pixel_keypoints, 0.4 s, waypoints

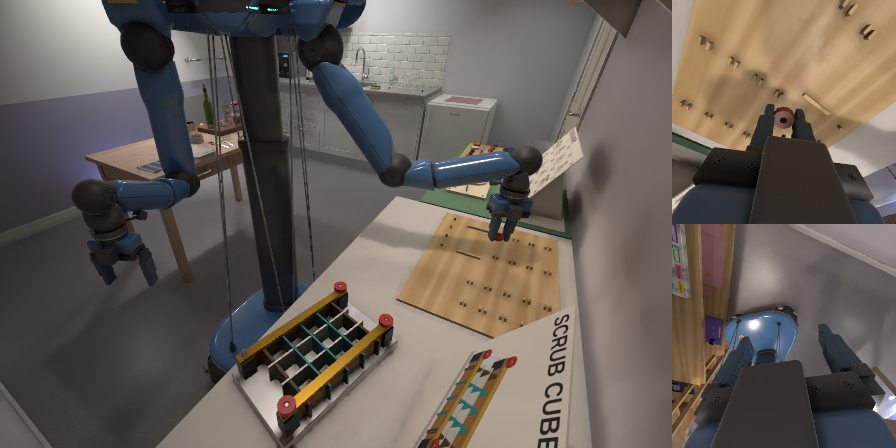R -504 134 759, -1 85 52, -100 -2 1, 94. L 467 33 886, 0 84 54, -100 -4 6, 28. Base. Camera 1400, 1 -85 -53

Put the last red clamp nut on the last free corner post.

R278519500 L682499344664561349670558361 B500500500
